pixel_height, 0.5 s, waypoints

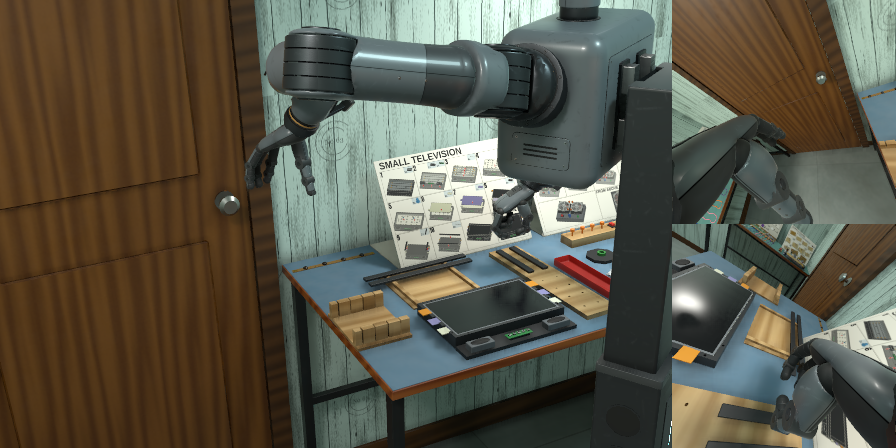R 409 872 1926, 4 100 -3, -99 4 -10, 10, tips 17 27 108, 26 64 109, 6 43 75, -13 40 67. L -123 530 1464, -1 100 0, 81 0 -59, 96, tips 17 13 122, 29 -106 123, 6 -107 125, -18 -107 121. Base. Camera 968, -2 39 92, 100 5 0

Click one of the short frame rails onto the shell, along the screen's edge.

R512237083502486504499t500501500i500499500m500501500r500500499 L285183437500500500500 B500500500
